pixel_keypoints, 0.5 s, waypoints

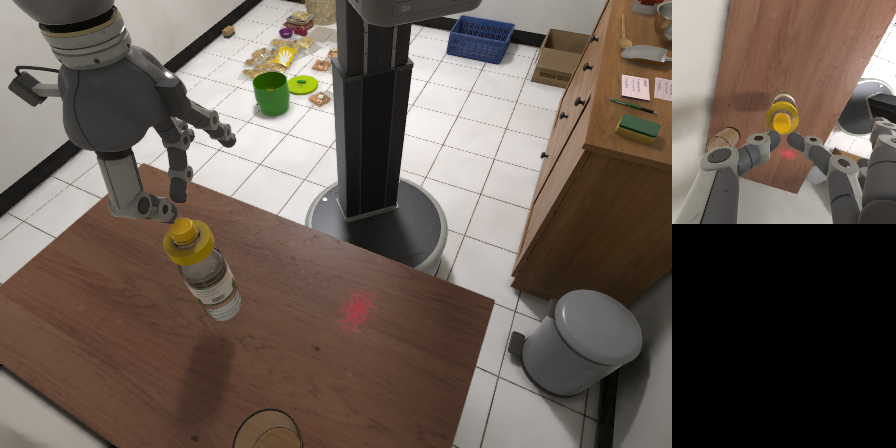R -196 -32 466, 3 65 76, 18 -75 63, 8, tips 0 -17 175, 30 113 166, 0 14 177, -30 113 166. Camera 1552, -4 -62 -78

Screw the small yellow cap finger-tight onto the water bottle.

R291220435330395442345365455t500496501i500512491m500504501r500512490
